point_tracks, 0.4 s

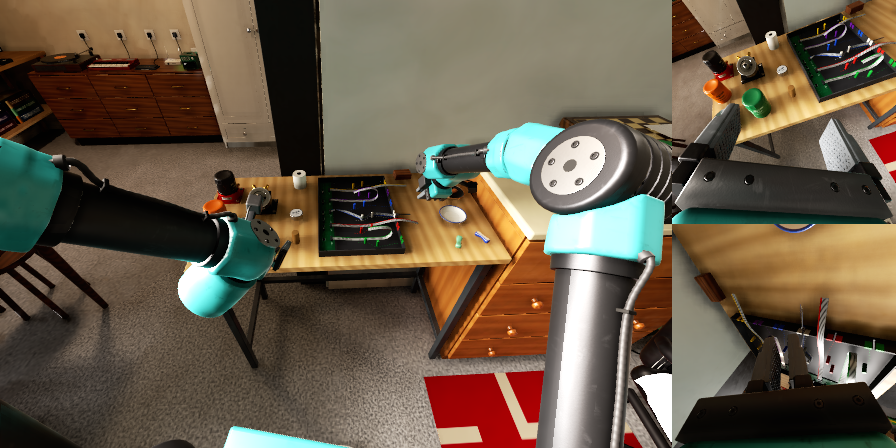R 272 -96 880, -19 29 94, 3 96 -29, 13. L -154 31 596, 10 -28 95, 89 46 4, 94. Camera 1505, 0 -72 -69
0: (444.7, 174.2, 0.768)
1: (422.5, 187.0, 0.885)
2: (423.8, 196.8, 0.875)
10: (236.7, 260.9, 0.482)
11: (285.7, 250.0, 0.598)
12: (236.8, 225.1, 0.594)

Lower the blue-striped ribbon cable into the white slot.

0: (445.7, 172.1, 0.764)
1: (423.4, 185.8, 0.881)
2: (424.7, 195.5, 0.871)
10: (236.7, 261.0, 0.481)
11: (285.7, 250.0, 0.598)
12: (236.8, 225.1, 0.594)
